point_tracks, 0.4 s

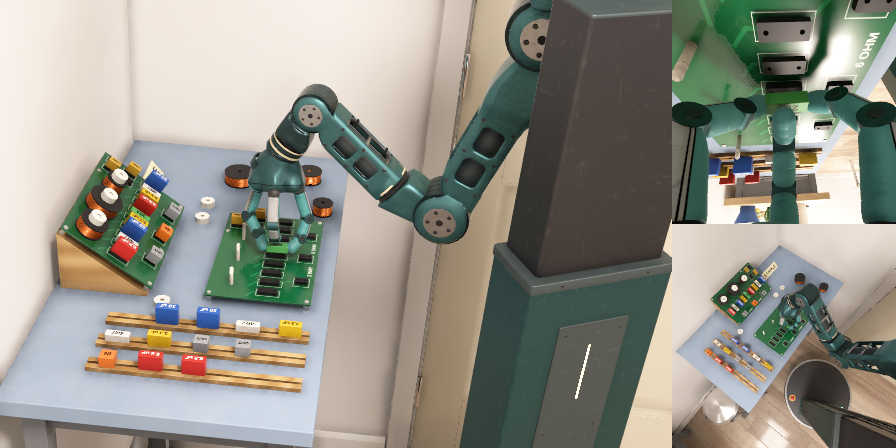R -101 35 1673, -4 99 16, 83 12 -54, 25, tips 0 -23 150, 25 14 151, 9 -5 134. Base. Camera 949, 7 -85 -52
0: (276.4, 172.6, 1.653)
1: (263.4, 242.5, 1.685)
2: (284.9, 246.2, 1.661)
3: (0.000, -0.023, 0.150)
4: (0.025, 0.014, 0.151)
5: (0.009, -0.005, 0.134)
base: (0.000, 0.000, 0.000)

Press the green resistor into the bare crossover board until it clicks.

0: (275.8, 168.5, 1.650)
1: (266.9, 239.4, 1.677)
2: (280.7, 241.6, 1.661)
3: (0.000, 0.004, 0.135)
4: (-0.014, -0.009, 0.124)
5: (0.007, -0.004, 0.135)
